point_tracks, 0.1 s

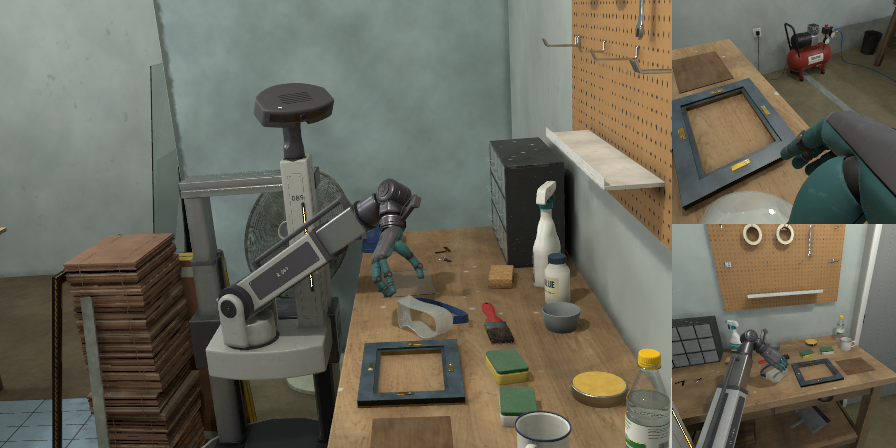R 163 135 1723, 50 85 -15, -78 38 -49, 75, tips 15 3 122, 21 93 122, 4 93 123, -13 94 120, -28 92 103. Camera 745, -10 -96 -27
0: (378.1, 237.0, 1.741)
1: (419.0, 272.2, 1.747)
2: (389.2, 289.1, 1.700)
3: (0.015, 0.003, 0.122)
4: (0.021, 0.093, 0.122)
5: (0.004, 0.093, 0.123)
6: (-0.013, 0.094, 0.120)
7: (-0.028, 0.092, 0.103)

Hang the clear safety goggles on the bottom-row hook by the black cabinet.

0: (382.1, 248.7, 1.745)
1: (423.2, 283.4, 1.752)
2: (393.8, 301.0, 1.704)
3: (0.015, 0.002, 0.122)
6: (-0.013, 0.093, 0.120)
7: (-0.028, 0.093, 0.103)
